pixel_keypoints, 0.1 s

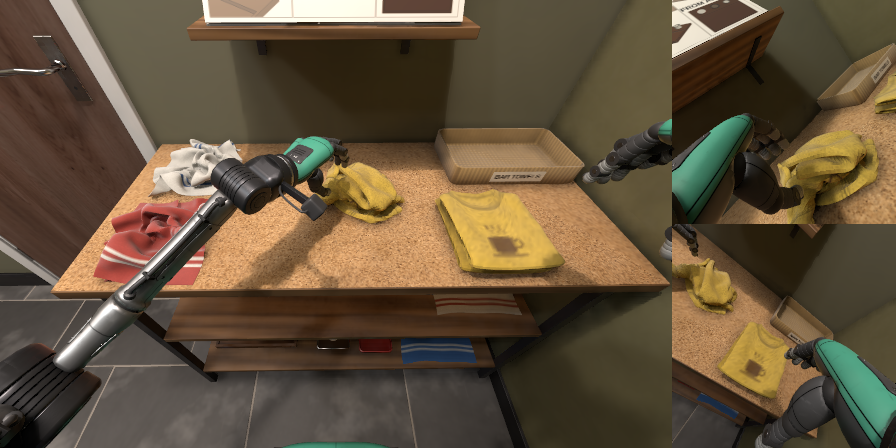R 328 -19 307, 0 68 74, 0 -74 68, 96, tips 15 -12 123, 21 106 124, 4 106 125, -13 107 122, -28 104 102. L -4 -95 552, 33 22 92, -46 89 -5, 49, tips 15 -15 124, 21 -79 125, 4 -79 125, -12 -80 122, -28 -82 109. Base. Head 0 38. Camera 1256, 0 -67 -74

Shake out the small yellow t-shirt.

R886311500 L472397526491457523508408514t500500500i500501500m500500500r500499500l500500500 B500500500
